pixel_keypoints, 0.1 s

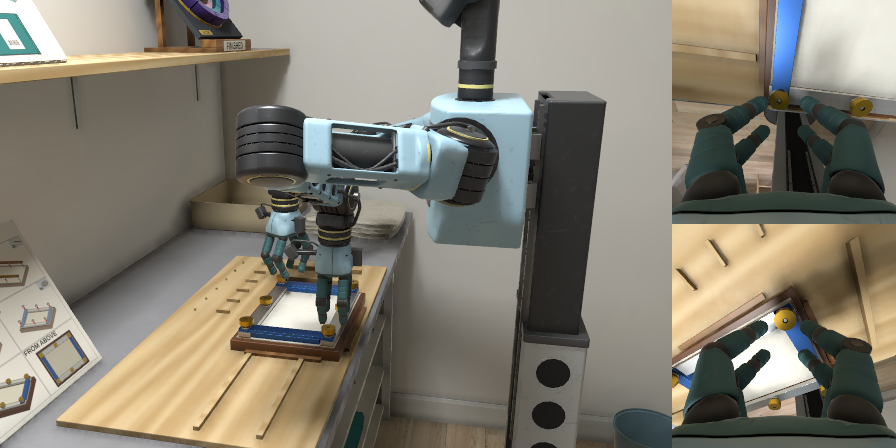R -107 96 1390, 1 96 28, 66 -22 72, 32, tips 19 -24 131, 19 25 131, -19 24 131, -19 -24 131. L -3 160 1158, 0 96 29, 11 -29 95, 32, tips 19 24 131, 19 -24 131, -19 -24 131, -19 24 131. Base. Camera 1403, 0 -96 -29

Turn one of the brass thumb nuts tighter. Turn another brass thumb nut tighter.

R449487501443569502458561499t499499501i500500500m500500500r500500500 L502544497502628495501645499t500500500i500500500m500500500r500500500 B500500500
